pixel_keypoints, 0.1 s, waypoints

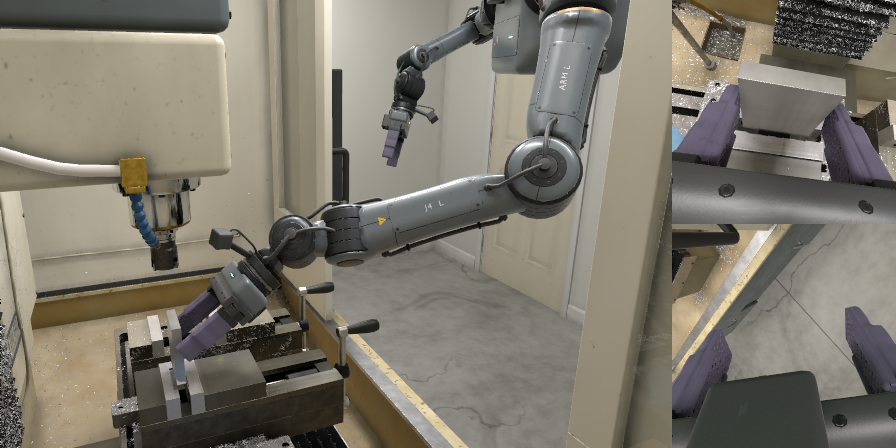R 151 -183 1470, -27 96 -5, 20 11 97, 94. L -216 162 761, -75 65 -15, -39 -25 88, 65. Base. Camera 1465, 0 -96 -28

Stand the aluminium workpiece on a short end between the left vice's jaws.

R564339500 L415587504348653497356687512 B500500500
